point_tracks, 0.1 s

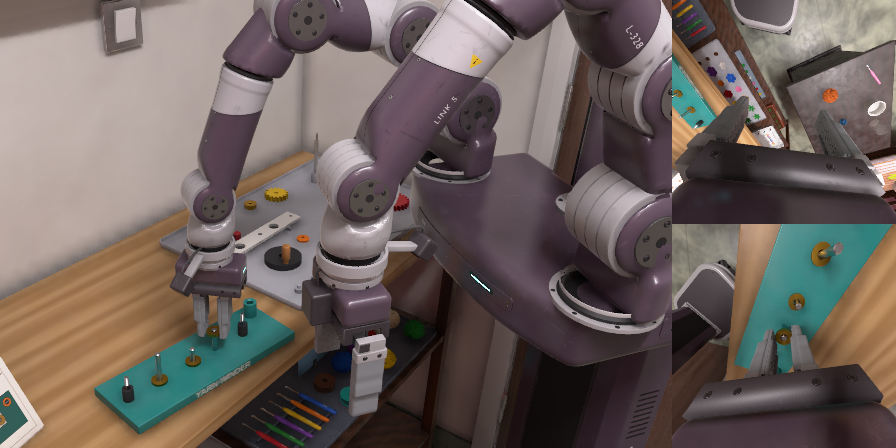R -186 156 1103, -5 87 48, -99 -9 7, 23. L 9 156 772, -5 87 48, 36 47 -81, 94. Base. Camera 743, 5 -87 -48
0: (210.0, 258.6, 1.045)
1: (226.8, 326.8, 1.101)
2: (199.2, 323.9, 1.104)
10: (349.8, 274.7, 0.714)
11: (364.2, 404.7, 0.726)
12: (325.1, 337.2, 0.818)
base: (0.000, 0.000, 0.000)

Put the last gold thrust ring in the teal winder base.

0: (210.1, 262.4, 1.047)
1: (219.5, 329.4, 1.105)
2: (206.7, 328.1, 1.106)
10: (349.1, 274.9, 0.714)
11: (363.6, 404.9, 0.726)
12: (324.5, 337.4, 0.818)
